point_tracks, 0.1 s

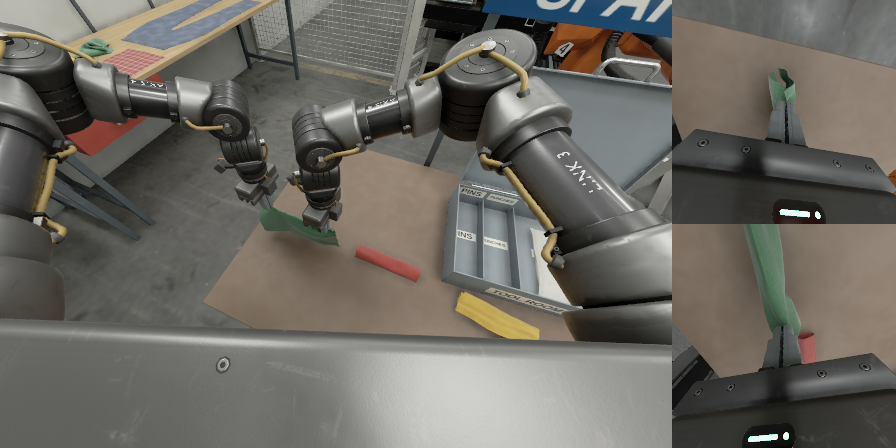R -31 8 618, 0 53 85, 41 -77 48, 2. L -198 -55 660, 0 54 84, 42 -77 49, 2. Base. Head 2 58. Camera 1495, 0 -53 -85
0: (320.9, 198.6, 0.517)
1: (321.6, 229.3, 0.613)
2: (325.2, 223.0, 0.624)
10: (253.9, 174.0, 0.558)
11: (268.5, 201.1, 0.665)
12: (264.2, 206.6, 0.655)
base: (0.000, 0.000, 0.000)
head: (0.036, 1.013)

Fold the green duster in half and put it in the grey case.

0: (319.7, 195.7, 0.499)
1: (320.4, 227.7, 0.596)
2: (324.5, 222.1, 0.605)
10: (255.8, 165.4, 0.549)
11: (270.4, 194.6, 0.655)
12: (265.8, 199.3, 0.646)
head: (0.038, 1.013)
